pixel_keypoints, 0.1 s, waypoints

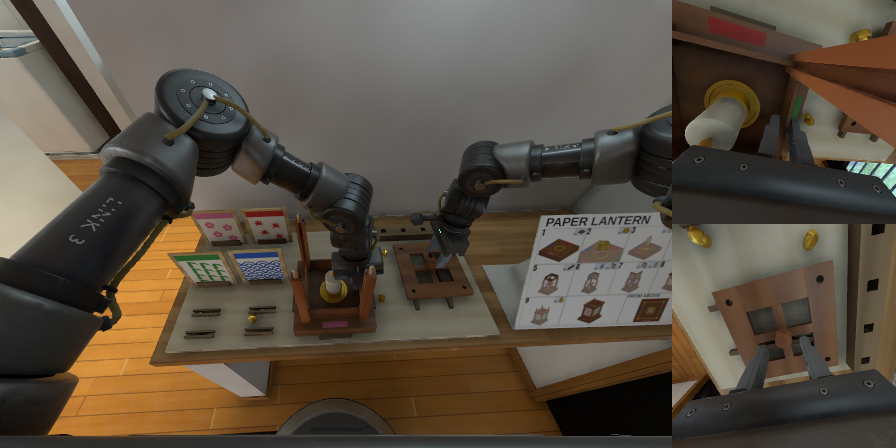R 274 86 680, 0 67 74, -7 -74 67, 44. L 62 151 633, 14 66 74, 99 -13 -7, 14. Base. Head 0 48. Camera 657, -1 -67 -74

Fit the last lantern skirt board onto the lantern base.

R614502500 L519548502531586501515588502 B500500500 E499500
